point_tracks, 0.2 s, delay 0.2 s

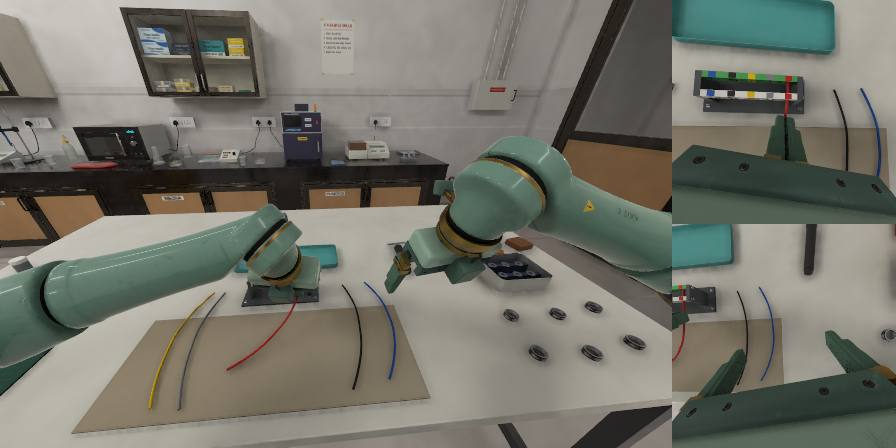R 149 94 384, -10 64 76, 97 -11 22, 110. L -79 136 457, 5 56 83, 99 5 -9, 2. Base. Camera 390, 0 -89 -46
0: (458.3, 236.4, 0.293)
1: (387.1, 284.4, 0.370)
2: (453.9, 271.6, 0.399)
10: (282.0, 266.3, 0.358)
11: (301.6, 290.0, 0.456)
12: (291.0, 289.2, 0.458)
base: (0.000, 0.000, 0.000)

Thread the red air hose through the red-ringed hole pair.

10: (287.4, 258.4, 0.372)
11: (303.0, 284.0, 0.470)
12: (293.5, 283.7, 0.470)
